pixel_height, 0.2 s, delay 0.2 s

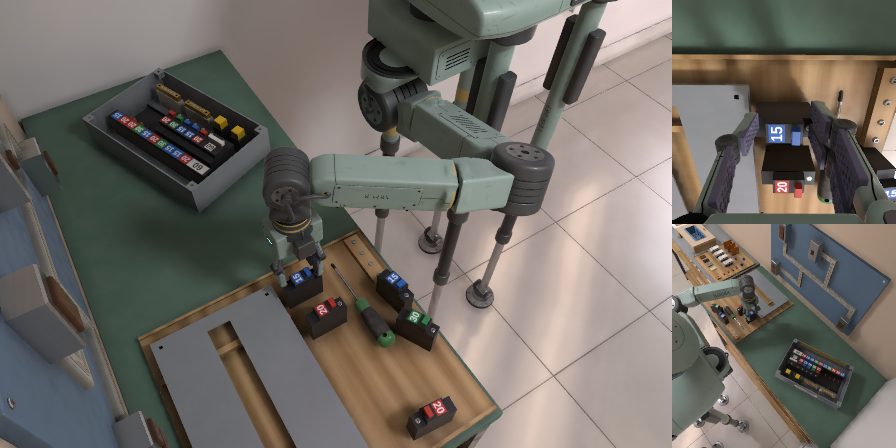R -78 837 525, 0 100 0, 86 0 51, 54. Base. Camera 923, -1 80 60, 100 1 0

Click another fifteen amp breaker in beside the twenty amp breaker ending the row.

R297268087499500500476
